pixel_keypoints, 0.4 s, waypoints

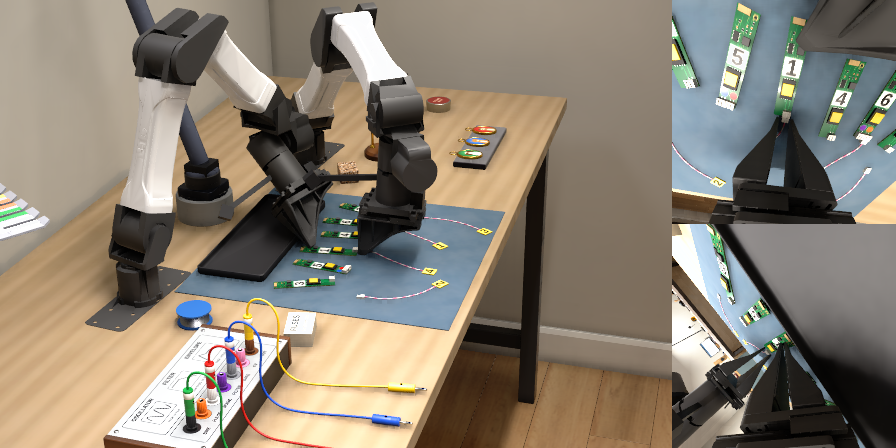R -45 28 1846, 59 80 -12, -40 42 81, 3. L 45 36 1823, -4 90 43, 22 -41 88, 15. Camera 823, -3 -90 -43

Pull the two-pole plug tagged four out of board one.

R429438500475518499468529501 L530431500528528496525535503
